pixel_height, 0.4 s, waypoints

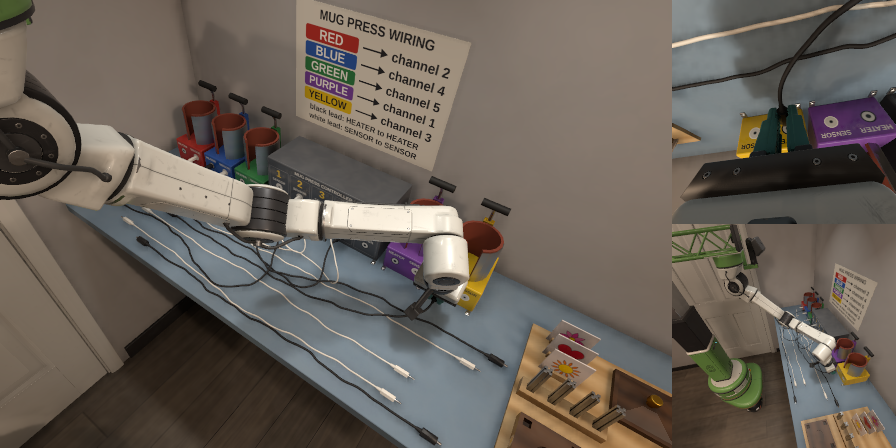R 281 688 509, 23 91 35, -83 0 55, 14. Base. Camera 736, 5 69 72, 100 -8 0

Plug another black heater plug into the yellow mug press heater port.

R436293047500500500486 B500500500
